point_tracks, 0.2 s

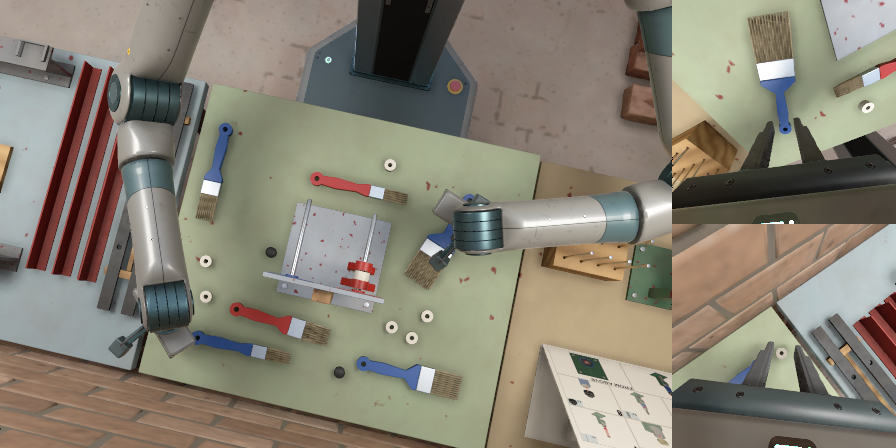R -336 202 1091, -31 30 90, -54 -84 10, 38. L 253 -22 1116, 15 -11 98, -84 -54 6, 37. Base. Camera 1166, -1 -11 -99
0: (162.5, 318.7, 0.983)
1: (168.2, 340.9, 1.088)
2: (153.0, 315.1, 1.094)
10: (468.7, 218.2, 0.999)
11: (451.2, 204.2, 1.118)
12: (475.7, 219.7, 1.115)
base: (0.000, 0.000, 0.000)

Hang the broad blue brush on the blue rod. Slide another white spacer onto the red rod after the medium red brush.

0: (163.0, 318.5, 0.986)
1: (168.5, 341.0, 1.091)
2: (153.1, 315.2, 1.097)
10: (468.8, 218.0, 0.998)
11: (451.4, 204.2, 1.118)
12: (475.6, 219.6, 1.115)
